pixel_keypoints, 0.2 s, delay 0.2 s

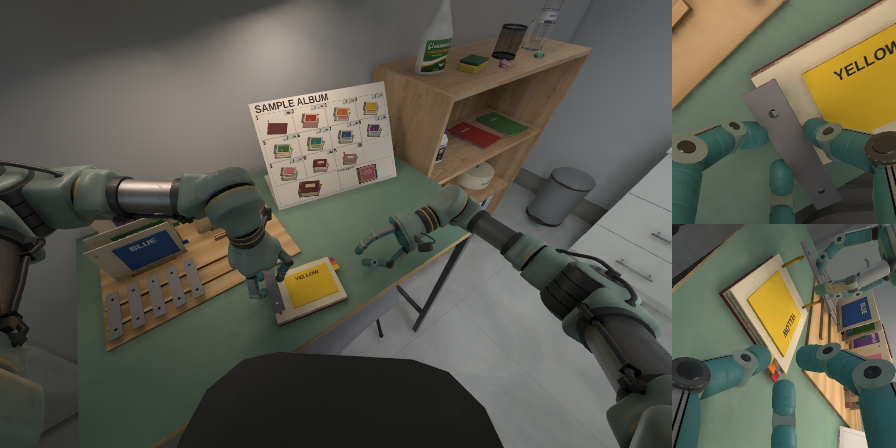R 63 68 614, -88 47 1, -46 -88 11, 22, tips 0 -19 147, 16 9 147, -16 9 147. L -145 122 562, 3 67 74, 91 -33 26, 28, tips 0 24 147, 17 -11 145, -18 -13 146. Base. Camera 560, 0 -69 -73

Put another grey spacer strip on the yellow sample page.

R571506500531556499521528500i500500500m500500500 L417537511439582506424591513t500494497i498504499m503504499 B500500500
